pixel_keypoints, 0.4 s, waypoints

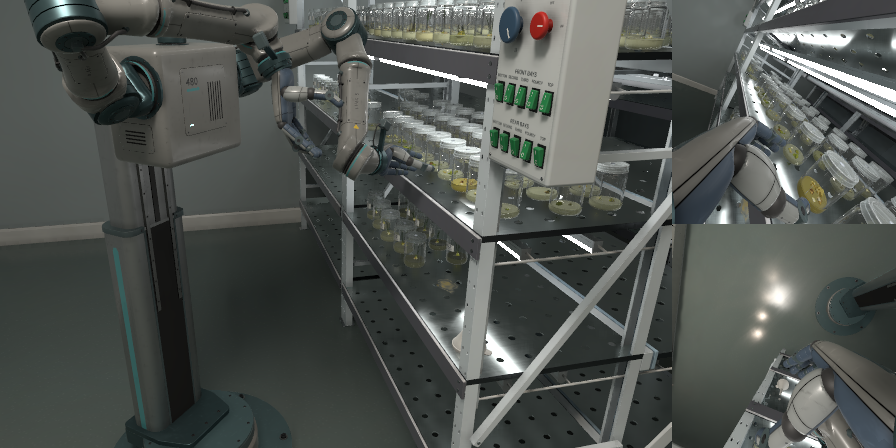R -20 -177 983, 89 44 -7, -41 86 29, 87, tips 15 -4 122, 21 99 121, 4 99 123, -12 99 120, -28 98 100. L 206 -146 1271, 94 23 25, 16 35 -92, 76, tips 15 -2 122, 21 -93 122, 4 -93 123, -12 -94 120, -27 -93 103. Camera 729, 0 -93 -36

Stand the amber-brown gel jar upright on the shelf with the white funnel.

R431314500501313499476397501t500500500i500501500m500500500r500500500l500501500 L576396513628422516614408510t500499499i500502500m500501500r500502500l499501501
